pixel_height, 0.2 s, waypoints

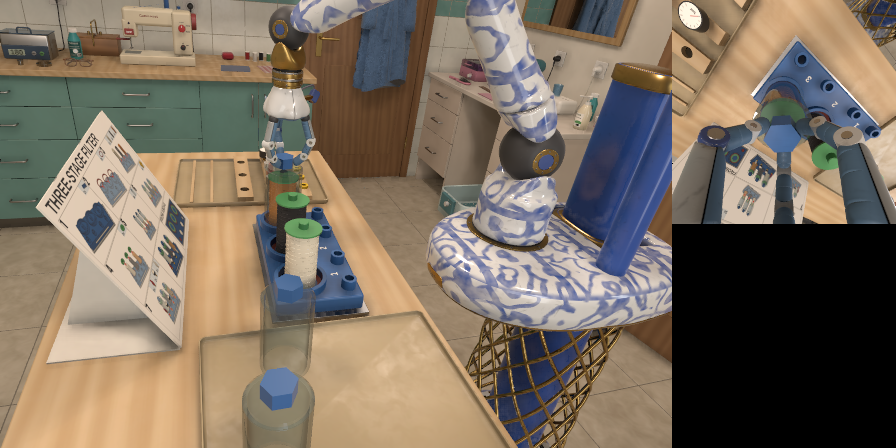R -76 351 895, 0 100 0, 43 0 -90, 34, tips 0 -27 147, 21 12 146, -21 12 146. Base. Camera 552, 4 49 87, 100 -9 0

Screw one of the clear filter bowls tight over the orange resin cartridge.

R284157201500500500481t500522488i475485484m525485483 B500500500
